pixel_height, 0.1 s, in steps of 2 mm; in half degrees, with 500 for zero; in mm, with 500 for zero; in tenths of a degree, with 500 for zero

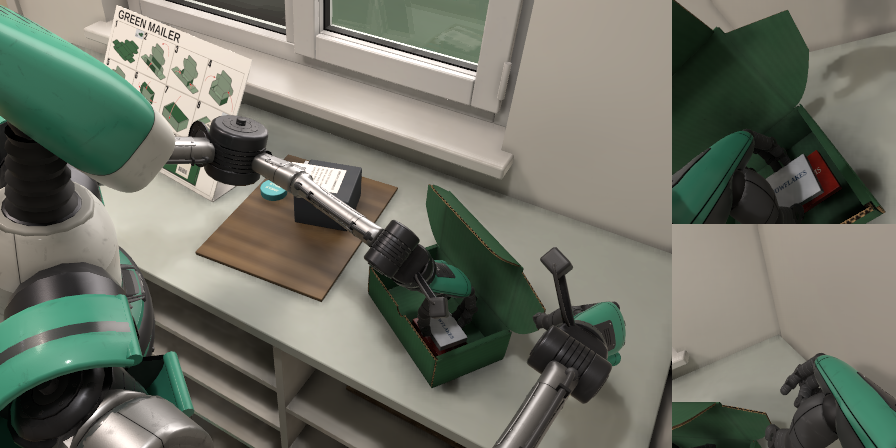R 309 648 554, -16 69 70, 97 0 22, 24, tips 15 19 124, 15 74 126, 6 43 74, -10 40 66, -21 39 59. L 183 796 661, -1 100 0, -91 -1 -41, 45, tips 15 -16 124, 23 -76 125, 6 -76 125, -10 -43 56, -22 -42 51. Base. Camera 1618, 1 66 75, 100 -1 0

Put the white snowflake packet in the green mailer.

R559314485t500500500i500500500m500500500r500500500l500500500 L442326406500500499485t501483497i499510499m500509498r500500500l501501501 B500500500
